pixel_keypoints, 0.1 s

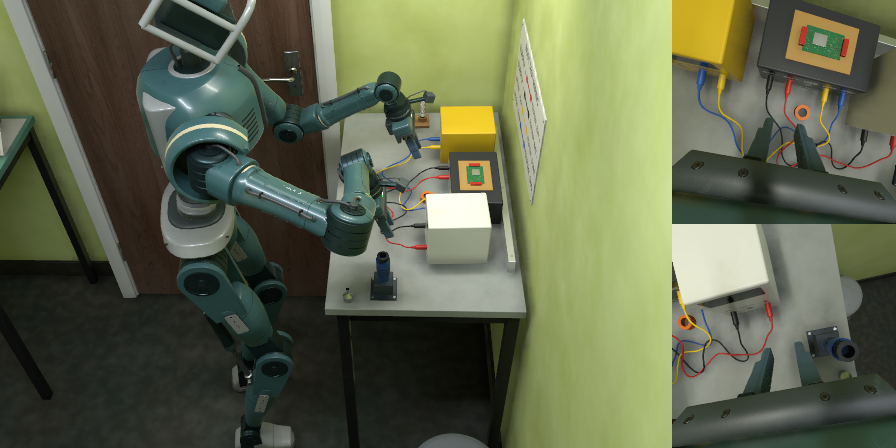R 125 8 1763, 39 66 64, -4 71 -71, 30. L 214 -198 1965, 41 69 60, -8 68 -72, 30. Base. Camera 1376, -6 -71 -70

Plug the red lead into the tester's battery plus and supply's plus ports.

R533453501551493501551516501 L563337501579398501579380501 B500500500
